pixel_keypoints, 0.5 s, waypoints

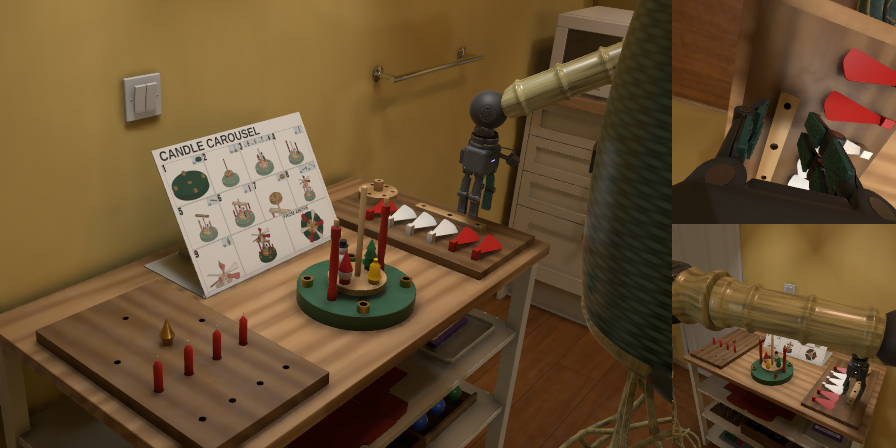R 328 -46 1781, -6 90 43, -63 30 -72, 50. Base. Camera 752, 6 -91 -41

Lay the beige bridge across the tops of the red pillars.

R622388518623453517607464517 B500500500
